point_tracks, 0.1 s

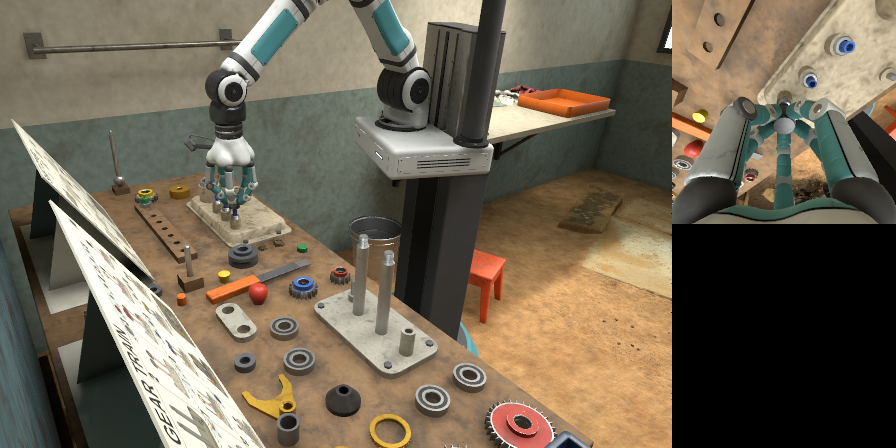R -240 -61 1132, -3 89 45, 92 -15 35, 20, tips 0 -18 146, 17 -6 146, 11 15 146, -11 14 146, -18 -5 146. Base. Camera 572, 4 -89 -45
0: (229.3, 147.6, 1.078)
1: (224.0, 198.0, 1.125)
2: (241.2, 195.8, 1.139)
3: (0.000, -0.018, 0.146)
4: (0.017, -0.006, 0.146)
5: (0.011, 0.015, 0.146)
6: (-0.011, 0.014, 0.146)
7: (-0.018, -0.005, 0.146)
base: (0.000, 0.000, 0.000)

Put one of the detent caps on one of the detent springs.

0: (229.8, 147.7, 1.078)
1: (227.4, 197.7, 1.127)
2: (238.1, 196.4, 1.136)
3: (0.000, -0.003, 0.137)
4: (-0.003, 0.002, 0.132)
5: (0.000, -0.003, 0.133)
6: (0.003, -0.003, 0.132)
7: (0.002, -0.001, 0.134)
